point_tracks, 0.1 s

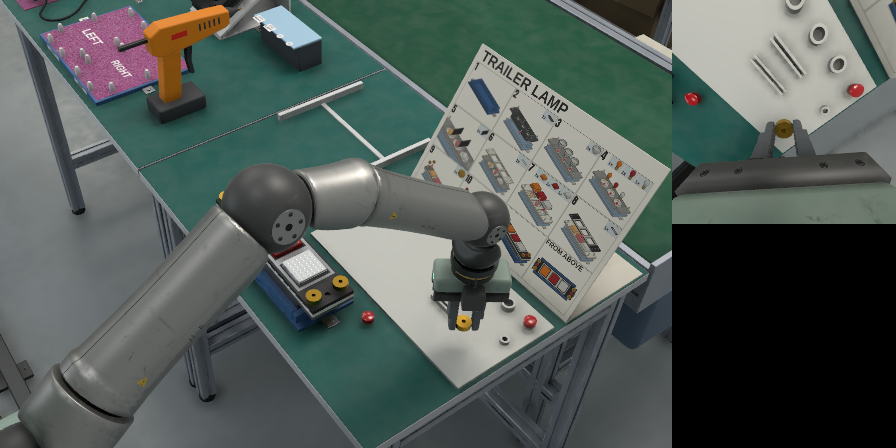R 200 152 1308, 0 71 70, 100 1 -1, 25. Base. Camera 1089, 1 -71 -70
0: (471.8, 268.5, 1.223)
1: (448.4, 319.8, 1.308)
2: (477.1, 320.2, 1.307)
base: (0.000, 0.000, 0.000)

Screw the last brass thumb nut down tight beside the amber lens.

0: (446.5, 244.9, 1.232)
1: (427.3, 299.5, 1.313)
2: (451.0, 295.5, 1.319)
